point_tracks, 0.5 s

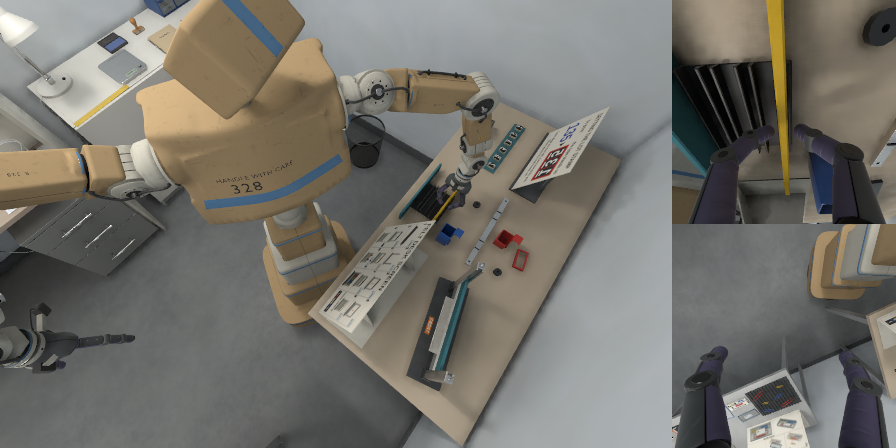R -523 276 677, 5 41 91, 93 -35 10, 126, tips 0 -74 146, 0 74 147. L 430 -79 1223, -11 59 80, 77 56 -31, 22, tips 0 20 146, 0 -19 147. Base. Camera 1149, -5 -41 -91
0: (42.6, 348.3, 0.568)
1: (58.1, 364.2, 0.669)
2: (126.6, 337.9, 0.684)
3: (0.000, -0.074, 0.146)
4: (0.000, 0.074, 0.147)
10: (458.3, 181.4, 1.127)
11: (450.0, 205.8, 1.216)
12: (440.5, 200.0, 1.229)
13: (0.000, 0.020, 0.146)
14: (0.000, -0.019, 0.147)
base: (0.000, 0.000, 0.000)

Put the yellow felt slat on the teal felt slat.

0: (42.5, 348.3, 0.567)
1: (58.2, 364.1, 0.669)
2: (126.6, 337.8, 0.684)
10: (458.3, 181.5, 1.127)
11: (448.1, 204.6, 1.219)
12: (442.3, 201.1, 1.227)
13: (0.000, 0.011, 0.146)
14: (0.000, -0.010, 0.147)
